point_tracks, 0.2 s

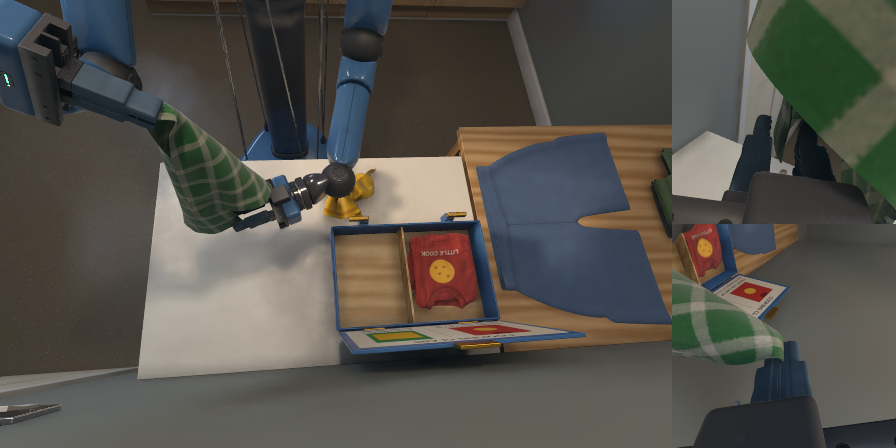R -202 -121 364, 86 29 42, 50 -41 -76, 2. L -200 -10 687, -92 37 -16, -40 -88 27, 22. Base. Camera 947, 7 -31 -95
0: (3.7, 54.7, 0.314)
1: (145.1, 116.6, 0.372)
2: (146.8, 103.1, 0.356)
10: (291.5, 196.8, 0.706)
11: (232.5, 209.2, 0.692)
12: (239.2, 227.2, 0.681)
base: (0.000, 0.000, 0.000)

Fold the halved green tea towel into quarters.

0: (3.4, 54.2, 0.314)
1: (145.0, 115.6, 0.372)
2: (146.5, 103.3, 0.356)
